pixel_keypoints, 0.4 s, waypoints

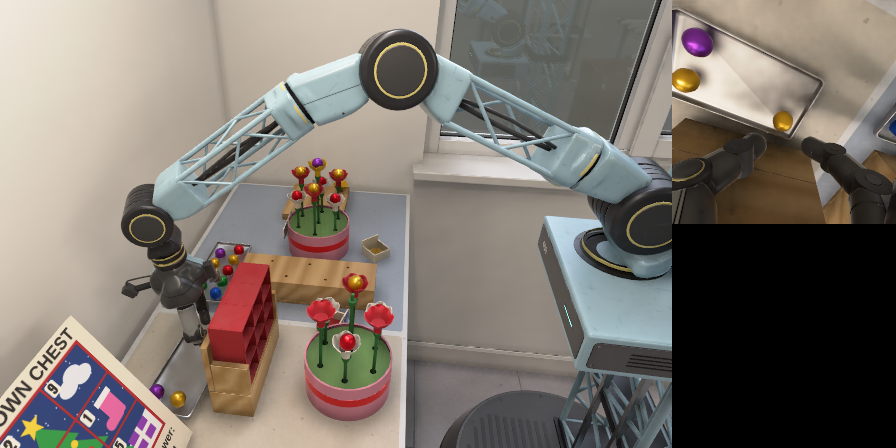R -265 205 980, 16 79 59, -19 -56 81, 36, tips 0 -31 176, 30 125 157, 0 28 178, -30 124 157. Base. Camera 786, 0 -84 -54

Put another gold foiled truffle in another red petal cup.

R351615526370694523371659526t500500500i500500500m500500499r500500500 B500500500
